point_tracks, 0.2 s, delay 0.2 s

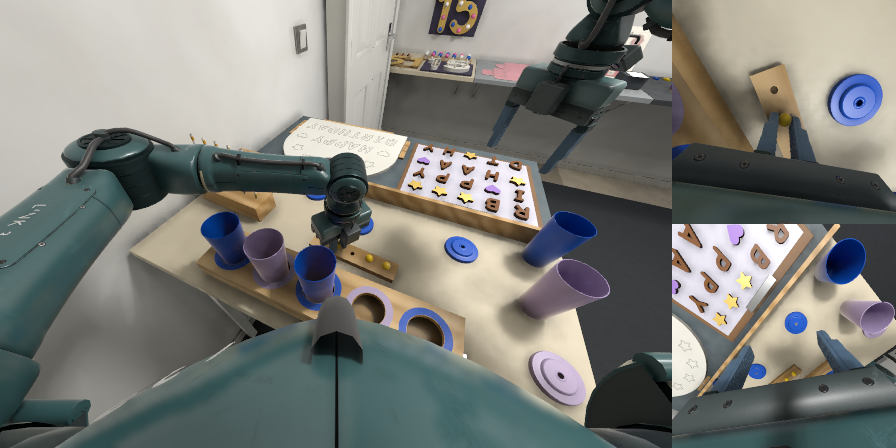R 329 -129 400, 0 66 75, 50 65 -58, 88. L 5 49 518, -6 57 82, 86 -38 33, 17. Base. Head 0 48. Camera 1296, 0 -67 -74
0: (572.1, 72.6, 0.310)
1: (491.7, 138.0, 0.431)
2: (550.9, 166.2, 0.369)
10: (341.3, 212.4, 0.420)
11: (343.9, 240.8, 0.524)
12: (330.3, 247.4, 0.512)
base: (0.000, 0.000, 0.000)
head: (0.002, 0.839)

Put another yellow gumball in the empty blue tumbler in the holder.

0: (572.0, 72.7, 0.310)
1: (491.6, 138.0, 0.431)
2: (550.8, 166.2, 0.369)
10: (338.9, 194.3, 0.386)
11: (341.8, 228.8, 0.490)
12: (328.0, 235.1, 0.478)
head: (0.004, 0.838)
